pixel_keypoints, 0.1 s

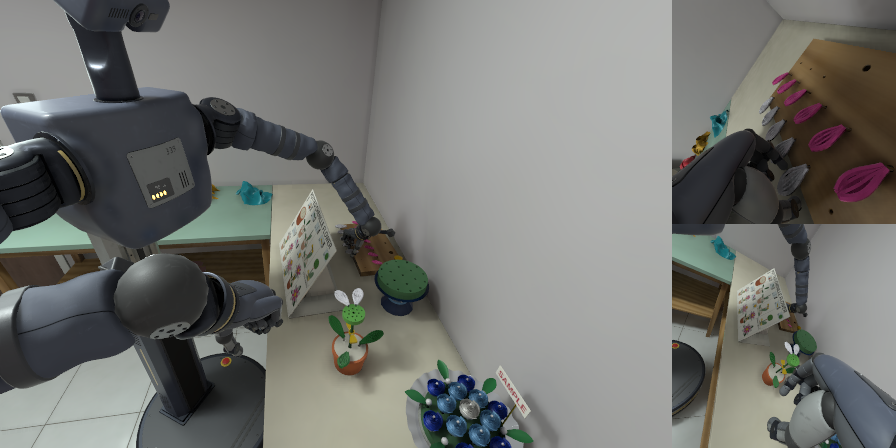R -137 173 460, -5 84 54, 38 -48 79, 17, tips 15 24 124, 16 69 125, 6 43 74, -10 40 66, -21 39 60. L 63 112 1264, -30 82 49, 20 56 -81, 21, tips 15 -21 124, 15 -72 126, 6 -43 74, -10 -40 66, -21 -40 59. Base. Camera 802, 5 -84 -53

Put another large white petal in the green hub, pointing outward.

R400580500402683496419651504t500500500i500500500m500501499r500500500l500500500 L523504500515541504513534496t500498500i500502500m500500500r500500500l500500500 B500500500
